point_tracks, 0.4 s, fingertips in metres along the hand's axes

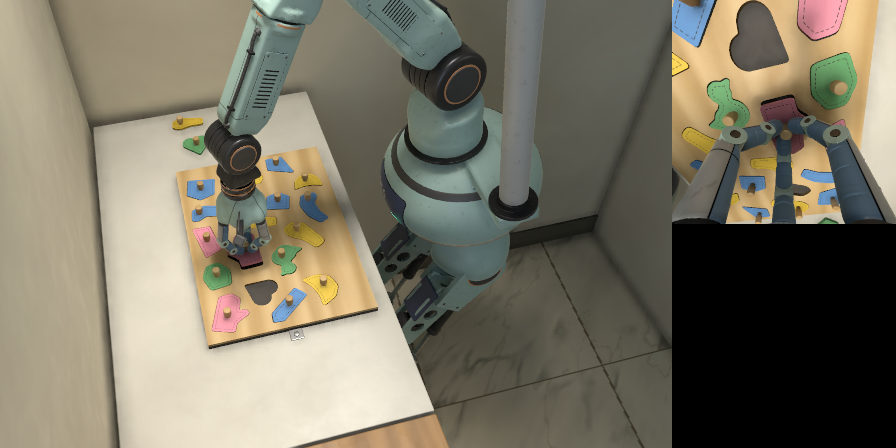R -169 40 1397, 0 67 74, -90 -33 30, 8, tips 0 -10 146, 12 7 145, -11 6 146. Base. Camera 1103, 0 -67 -74
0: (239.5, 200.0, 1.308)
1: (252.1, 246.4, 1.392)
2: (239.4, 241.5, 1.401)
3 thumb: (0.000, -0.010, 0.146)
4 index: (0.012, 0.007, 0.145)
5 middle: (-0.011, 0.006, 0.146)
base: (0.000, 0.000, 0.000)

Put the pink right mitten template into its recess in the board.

0: (239.7, 202.2, 1.311)
1: (250.5, 247.7, 1.397)
2: (241.5, 244.1, 1.403)
3 thumb: (0.000, -0.001, 0.141)
4 index: (-0.001, 0.001, 0.139)
5 middle: (0.002, 0.000, 0.139)
